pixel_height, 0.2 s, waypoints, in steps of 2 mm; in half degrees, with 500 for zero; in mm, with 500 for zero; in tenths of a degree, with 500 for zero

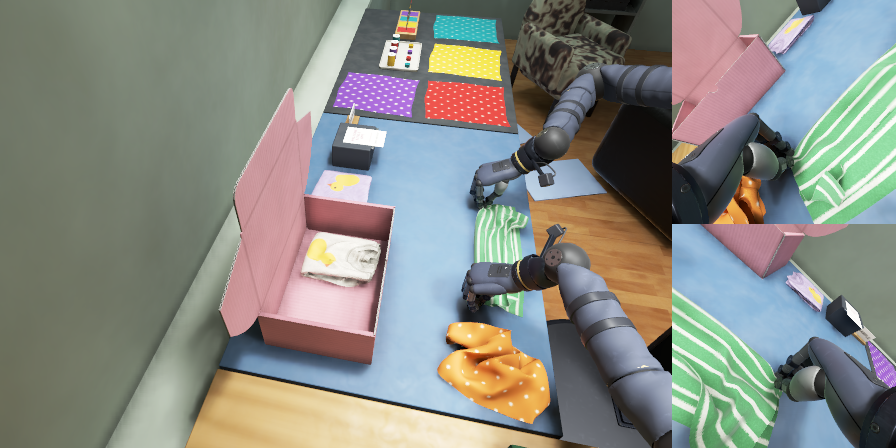R 380 772 782, -1 100 0, -99 -1 17, 0, tips 16 42 124, 21 52 126, 2 47 125, -12 47 122, -28 49 109. L 303 771 497, 0 100 0, 90 0 -45, 0, tips 15 -39 124, 22 -51 126, 4 -49 125, -13 -47 122, -27 -50 110. Base. Camera 1588, 0 73 68, 100 1 0

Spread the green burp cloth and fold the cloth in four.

R481204406500500499500t505539478i497476488m503490495r500501500l500500500 L477296407500500500500t506461479i497522489m501510494r500500500l500500500 B500500500
